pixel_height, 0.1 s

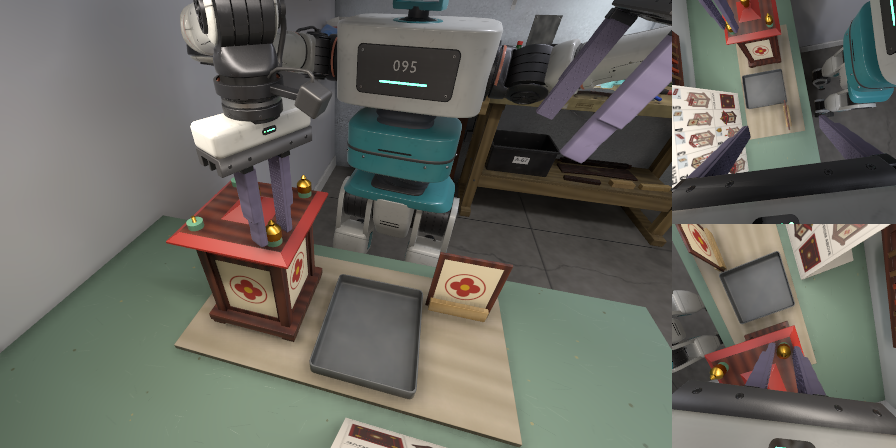R -90 282 344, -1 100 0, -68 0 -74, 33. L 281 143 378, -30 95 9, 29 0 96, 128. Base. Camera 552, 0 62 78, 100 -1 0

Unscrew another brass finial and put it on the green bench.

R270227270499559501500 L561124409 B500500500
